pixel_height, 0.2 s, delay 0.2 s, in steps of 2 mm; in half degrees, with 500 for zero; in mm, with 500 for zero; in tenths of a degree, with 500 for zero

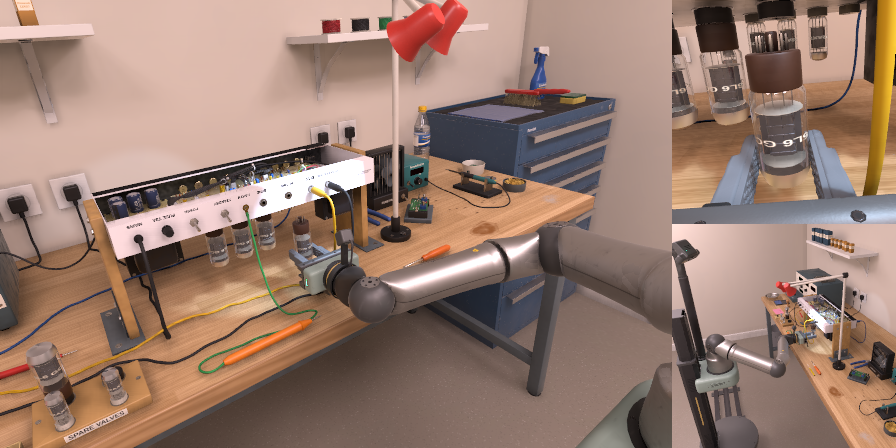R -93 409 764, -57 0 82, 82 0 57, 36. Base. Camera 1291, -3 42 91, 100 6 0

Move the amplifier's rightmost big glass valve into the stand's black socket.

R323268445497500504490 B500500500
